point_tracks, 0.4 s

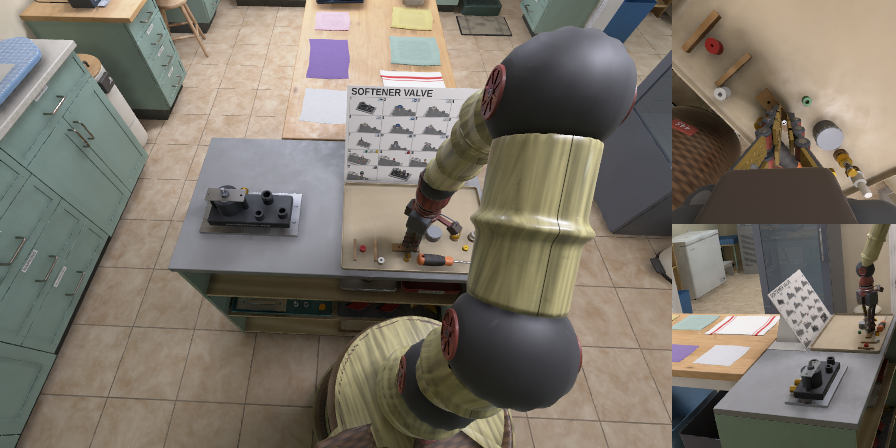R 222 54 934, 0 52 85, 60 -68 42, 8. Camera 862, 0 -52 -86
0: (420.8, 219.5, 0.832)
1: (408.9, 244.9, 0.928)
2: (413.7, 238.2, 0.940)

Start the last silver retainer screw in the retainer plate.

0: (417.2, 209.3, 0.797)
1: (405.5, 236.6, 0.894)
2: (409.9, 229.7, 0.905)
